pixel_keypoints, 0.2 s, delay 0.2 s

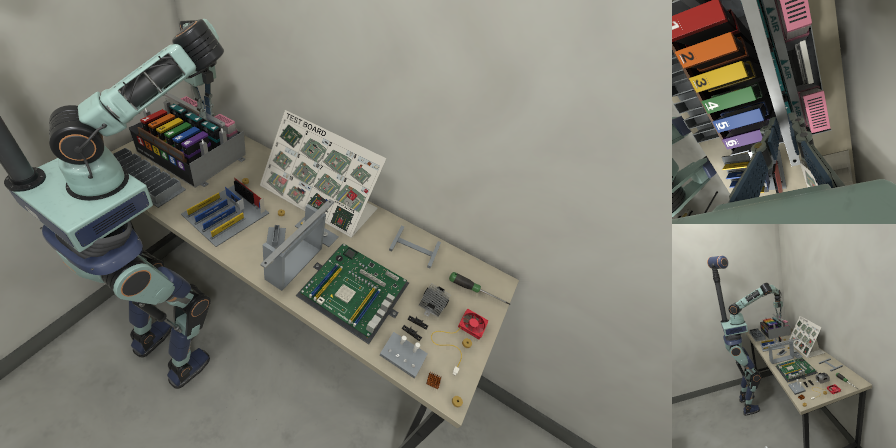R -481 -416 1407, -10 68 73, 57 -56 60, 17. Base. Camera 1009, 11 -67 -73

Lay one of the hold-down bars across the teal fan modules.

R365288507367335509373331504 B500500500
